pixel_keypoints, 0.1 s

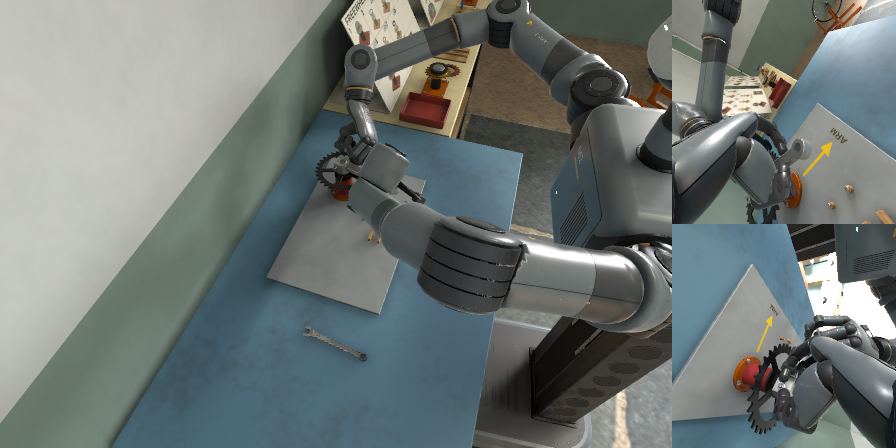R 22 -153 1059, -57 72 39, 64 69 -34, 2, tips 17 32 108, 25 56 109, 6 44 72, -13 40 64. L 97 -95 1011, -25 42 87, -41 77 -49, 4, tips 17 -32 107, 25 -59 109, 6 -45 63, -14 -43 56. Camera 1682, -3 -61 -79

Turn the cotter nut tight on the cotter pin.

R539344500505400499509407502t500502500i500497499m500500502r500500502 L560394501539442503542434499t503490496i499511494m500500500r500500500
